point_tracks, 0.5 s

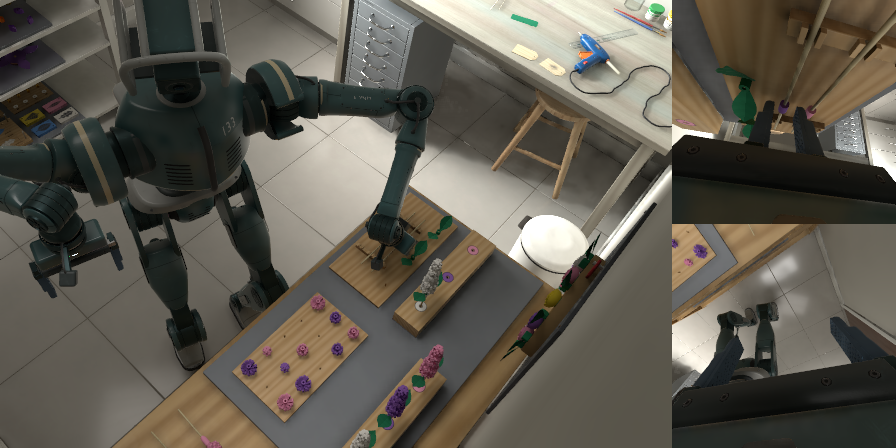R -453 95 1096, -8 57 82, -85 38 -35, 110. L 175 41 1606, 31 14 94, -74 -58 33, 25. Base. Camera 1369, 8 -57 -82
0: (65.8, 238.7, 0.998)
1: (119.7, 260.8, 1.119)
2: (47.7, 290.5, 1.073)
10: (391.0, 232.7, 1.494)
11: (394.6, 233.3, 1.614)
12: (407.9, 243.4, 1.599)
base: (0.000, 0.000, 0.000)

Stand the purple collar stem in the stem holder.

0: (65.8, 238.6, 0.998)
1: (119.7, 260.8, 1.119)
2: (47.7, 290.5, 1.073)
10: (392.4, 233.6, 1.509)
11: (395.9, 234.2, 1.629)
12: (409.1, 244.2, 1.614)
